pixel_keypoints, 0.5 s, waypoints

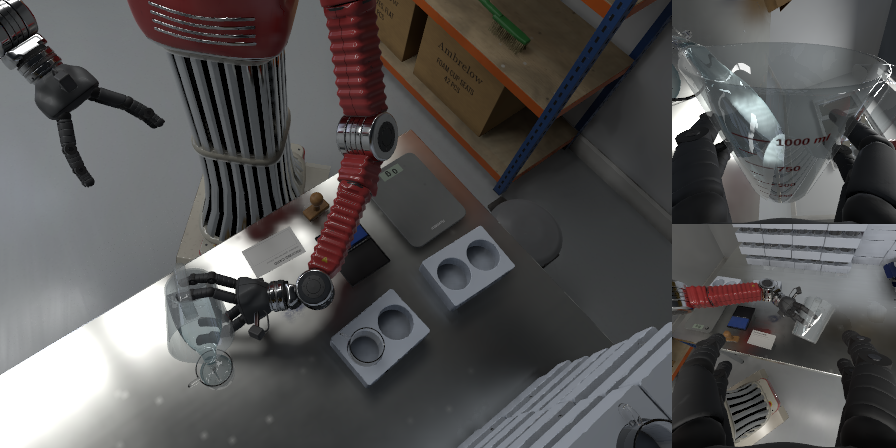R -356 -124 854, 56 71 43, -63 70 -33, 126, tips 18 -74 147, 18 74 147, -18 74 147, -18 -74 147. L -272 164 999, -99 16 1, -13 -73 -67, 111, tips 18 58 147, 18 -68 148, -18 -62 147, -18 57 147. Camera 1098, 5 -44 -89

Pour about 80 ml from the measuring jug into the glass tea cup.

R228297499 L420611498349596502368652494t500476501i499536504m499542499r499461497
